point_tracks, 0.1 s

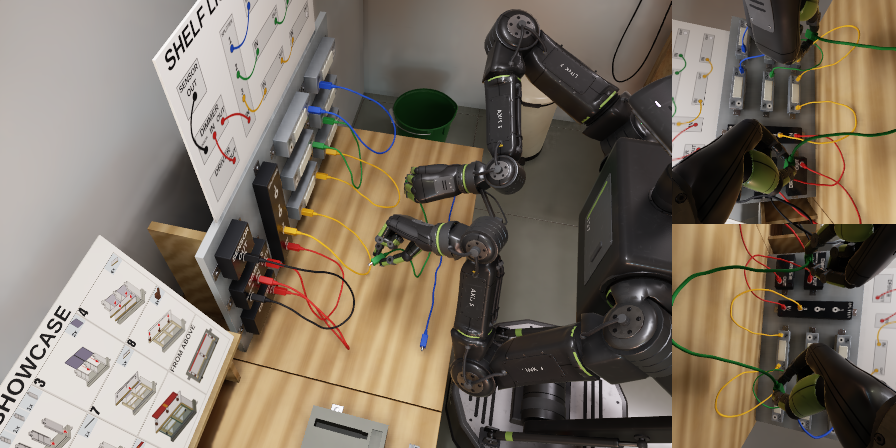R 171 -82 1188, -33 -16 93, -92 28 -27, 2, tips 16 34 124, 16 57 126, 6 45 62, -10 43 56, -22 42 51. L 89 63 1047, -63 61 48, 46 79 -40, 1, tips 17 -35 124, 16 -57 125, 7 -45 62, -10 -43 55, -22 -42 50. Base. Camera 1066, -5 -60 -80
0: (438.9, 192.0, 1.076)
1: (415.7, 184.8, 1.191)
2: (407.2, 187.4, 1.185)
3: (0.016, 0.034, 0.124)
4: (0.016, 0.057, 0.126)
5: (0.006, 0.045, 0.062)
6: (-0.010, 0.043, 0.056)
7: (-0.022, 0.042, 0.051)
10: (423.5, 217.5, 0.989)
11: (382.8, 259.2, 1.043)
12: (377.6, 250.6, 1.051)
13: (0.017, -0.035, 0.124)
14: (0.016, -0.057, 0.125)
15: (0.007, -0.045, 0.062)
16: (-0.010, -0.043, 0.055)
17: (-0.022, -0.042, 0.050)
base: (0.000, 0.000, 0.000)

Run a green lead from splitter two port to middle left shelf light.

0: (438.0, 191.7, 1.062)
1: (408.2, 188.6, 1.173)
2: (400.9, 191.8, 1.166)
3: (0.019, 0.058, 0.114)
4: (0.021, 0.032, 0.115)
6: (-0.010, 0.042, 0.056)
7: (-0.022, 0.042, 0.050)
10: (425.3, 220.8, 0.969)
11: (380.8, 257.0, 1.031)
12: (377.0, 248.0, 1.039)
13: (0.020, -0.065, 0.110)
14: (0.022, -0.028, 0.110)
17: (-0.022, -0.042, 0.051)
